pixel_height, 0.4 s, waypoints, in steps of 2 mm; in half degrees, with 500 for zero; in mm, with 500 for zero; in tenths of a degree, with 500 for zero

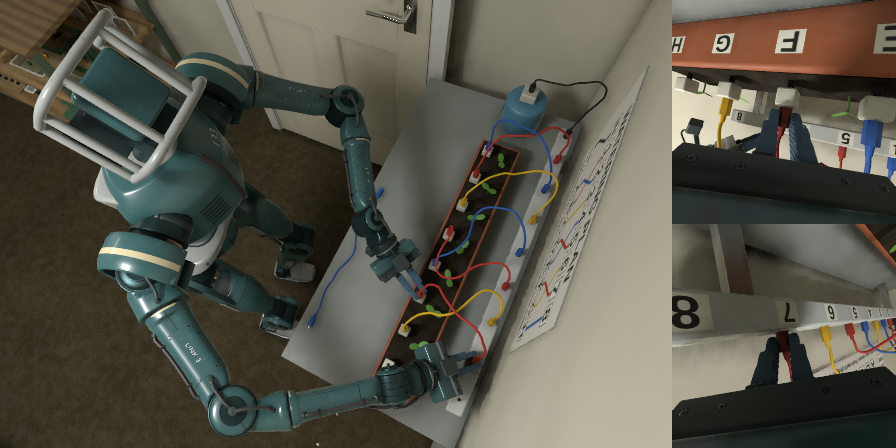R 155 1057 110, 82 50 26, -30 -1 95, 14. L 52 1102 276, 53 50 -69, 80 -1 60, 14. Base. Camera 2026, -12 92 38, 99 13 0

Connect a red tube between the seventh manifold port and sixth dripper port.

R472360485500500500516 L417291462500500500516 B500500500
